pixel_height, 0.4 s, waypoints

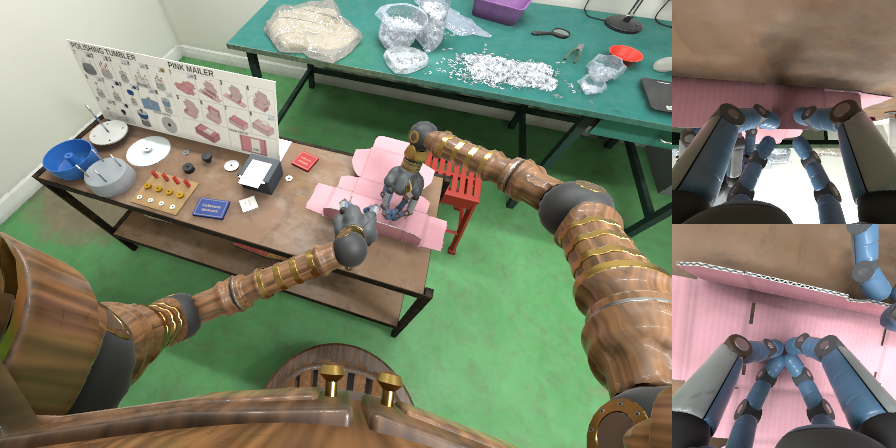R 191 837 551, -20 92 -33, -59 16 79, 5, tips 0 -14 178, 16 0 179, 2 11 175, -10 0 174. L 72 785 505, 14 66 74, -78 53 -32, 42, tips 0 31 179, 22 1 174, 0 -30 179, -31 0 179. Base. Camera 856, 0 85 52, 100 0 0

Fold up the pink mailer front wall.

R390213017500500500513t500497501i501501500m497510506r488500507 L358216071500500500501t500500500i527494510m500500500r500500500 B500500500
